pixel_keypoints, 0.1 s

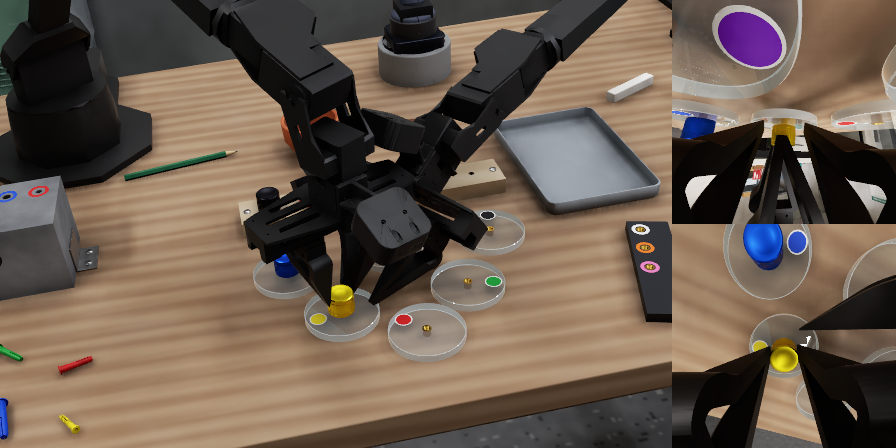R 3 60 795, 8 81 58, 83 -38 41, 24. L 24 55 815, -54 84 -11, 69 37 -62, 36. Camera 1258, -9 -81 -57

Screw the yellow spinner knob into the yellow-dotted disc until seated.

R491432500481602510524592491 L592428500
